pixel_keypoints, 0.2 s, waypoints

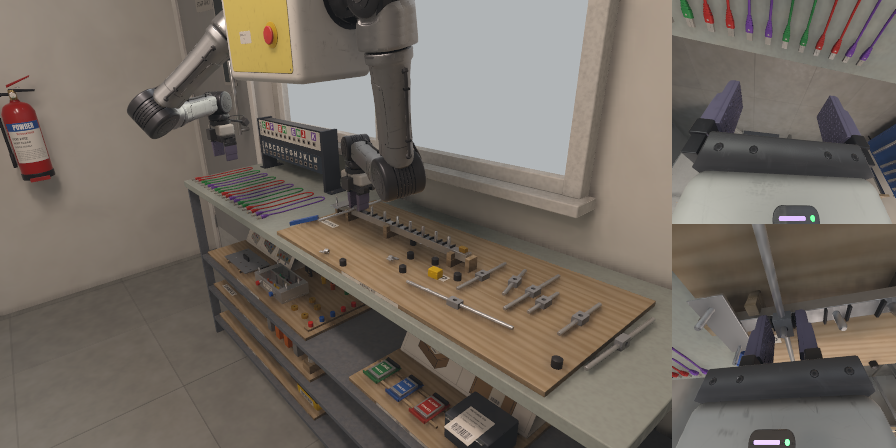R 68 -59 1353, 7 92 38, 59 27 -76, 29. L -381 -240 1548, 6 92 38, 60 27 -75, 94. Base. Camera 1337, -6 -92 -38

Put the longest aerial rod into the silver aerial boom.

R520411500518466497526471502 L384342500396399500382391500 B500500500
